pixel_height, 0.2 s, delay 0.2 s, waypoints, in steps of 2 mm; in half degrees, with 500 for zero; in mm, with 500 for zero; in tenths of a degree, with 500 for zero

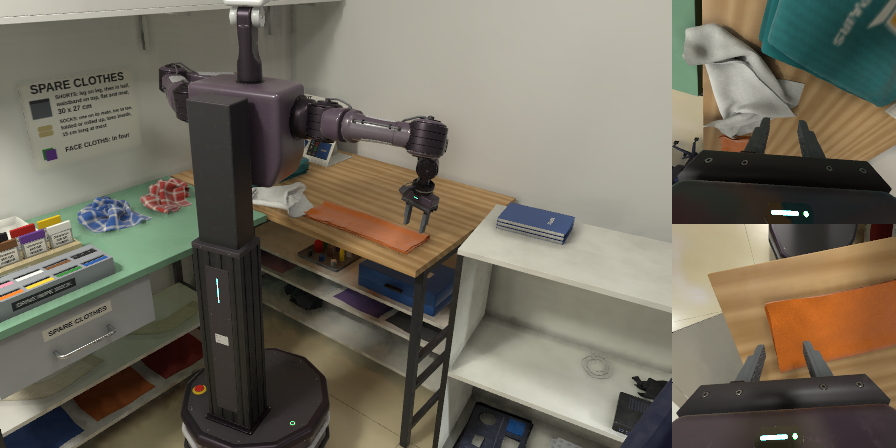R 269 779 1623, -10 99 8, -70 -13 70, 54. L -220 694 2083, 30 95 -4, 35 -7 94, 39. Base. Camera 1661, 1 43 90, 100 -2 0

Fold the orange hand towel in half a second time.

R418226440501491499500 L278148485500499499500 B500500500
